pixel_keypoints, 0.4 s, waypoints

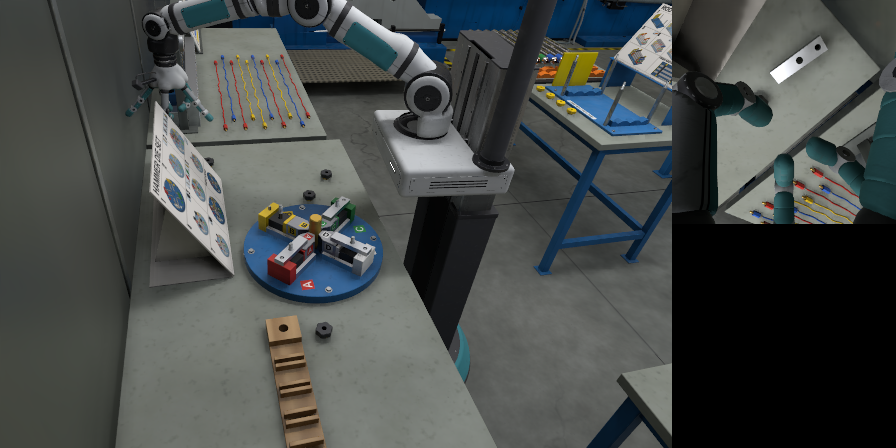R -469 -316 1388, -7 78 62, -1 -62 78, 40, tips 0 -28 133, 113 -37 129, 16 22 132, -16 23 133, -112 -37 130. Base. Camera 835, 8 -78 -62

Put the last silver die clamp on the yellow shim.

R337338559339401555345384557t500500500i503499497m500500500r500500500l499500499
